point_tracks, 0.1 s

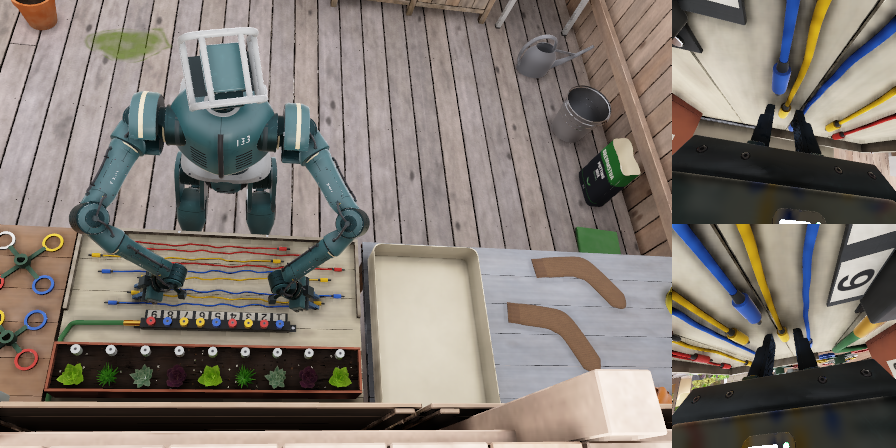R -639 218 1770, -75 30 58, 0 89 -45, 27. L -70 262 1850, 51 40 76, 1 -89 46, 27. Base. Camera 1775, 16 -45 -88
0: (157.7, 281.7, 1.700)
1: (137.8, 283.7, 1.781)
2: (135.5, 297.4, 1.759)
10: (294.2, 289.9, 1.759)
11: (314.4, 294.3, 1.861)
12: (314.1, 307.5, 1.839)
base: (0.000, 0.000, 0.000)

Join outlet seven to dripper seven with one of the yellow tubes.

0: (156.9, 282.1, 1.702)
1: (137.1, 284.2, 1.783)
2: (134.8, 297.8, 1.762)
10: (294.9, 290.4, 1.762)
11: (315.1, 294.8, 1.864)
12: (314.8, 308.0, 1.842)
